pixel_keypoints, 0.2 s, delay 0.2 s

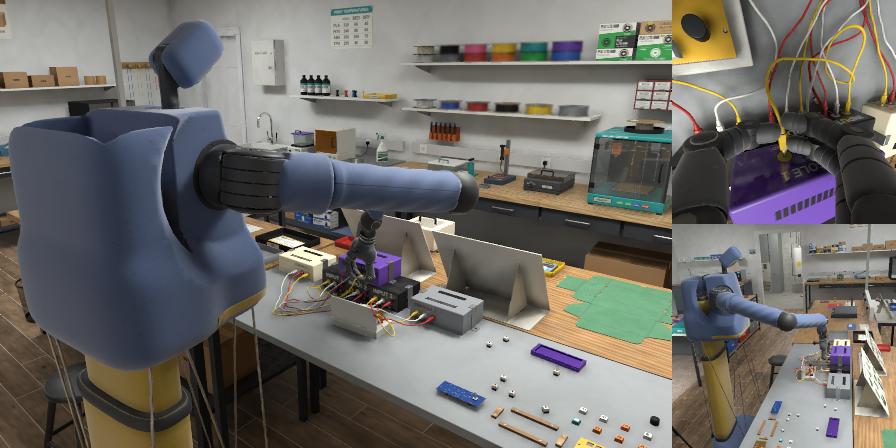R 78 206 1969, -17 83 53, -63 -50 59, 2, tips 0 -15 158, 15 5 160, -15 14 160. Base. Camera 890, -1 -95 -30

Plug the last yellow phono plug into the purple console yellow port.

R527541502522581504520578500t500518489i500487493m500485492 B500500500
